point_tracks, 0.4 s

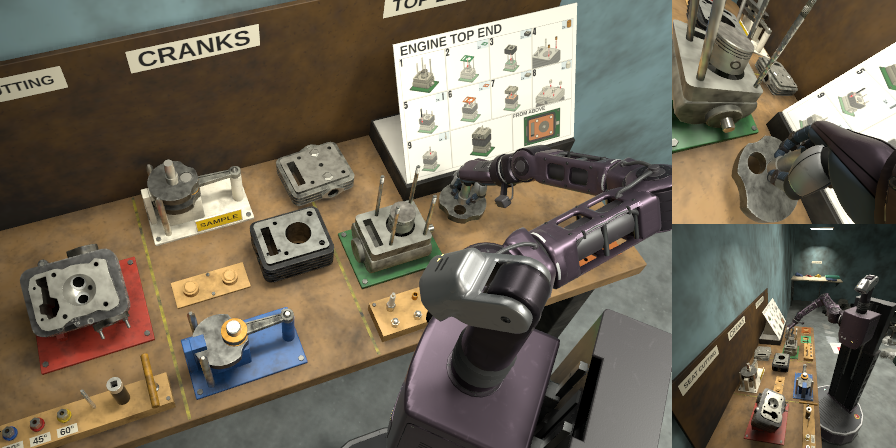R 274 -57 1414, -4 56 83, -79 -53 32, 14, tips 17 30 103, 21 57 105, 1 55 103, -8 34 56, -18 33 50. Base. Camera 1210, 4 -56 -83
0: (477.5, 159.6, 1.315)
1: (472.1, 200.2, 1.409)
2: (458.3, 191.9, 1.419)
3: (0.017, 0.030, 0.103)
4: (0.021, 0.057, 0.105)
5: (0.001, 0.055, 0.103)
6: (-0.008, 0.034, 0.056)
7: (-0.018, 0.033, 0.050)
base: (0.000, 0.000, 0.000)

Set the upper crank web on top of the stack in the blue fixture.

0: (477.5, 148.7, 1.279)
1: (468.9, 188.8, 1.376)
2: (460.5, 184.0, 1.382)
3: (0.019, 0.063, 0.083)
4: (0.017, 0.038, 0.099)
5: (0.004, 0.039, 0.095)
7: (-0.017, 0.033, 0.050)
